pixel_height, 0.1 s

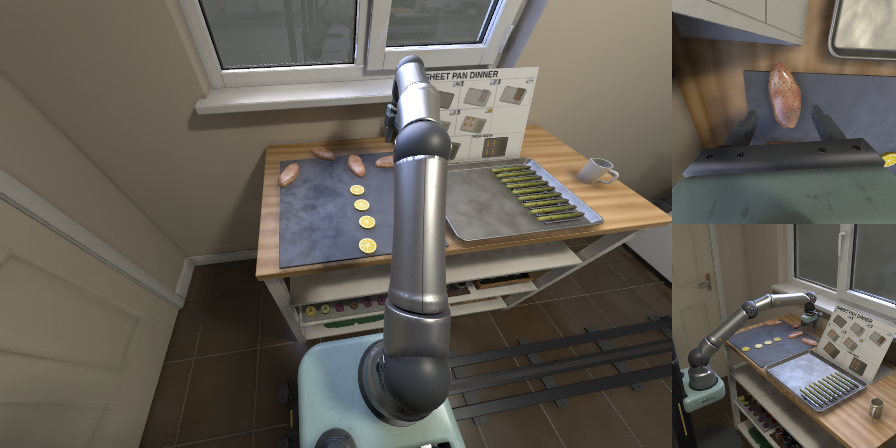R 204 437 716, 0 100 0, 27 -1 -96, 78. Base. Head -8 51. Camera 518, 0 77 63, 100 0 0

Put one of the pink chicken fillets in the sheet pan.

R392152054500492500500 B500500500
